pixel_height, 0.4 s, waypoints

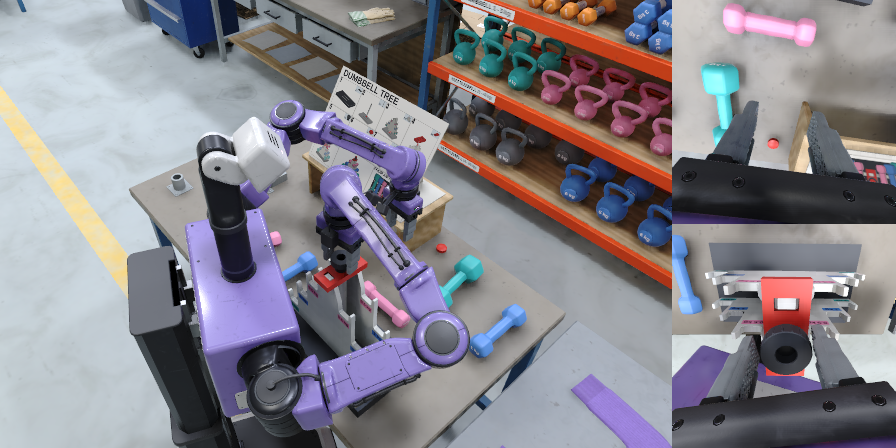R 2 853 768, 0 100 0, 77 0 -64, 55. L 157 949 961, 1 100 0, -63 0 78, 52. Base. Camera 1181, -1 70 72, 100 1 0

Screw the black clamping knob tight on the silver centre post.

R339259329500393500500 L399228232
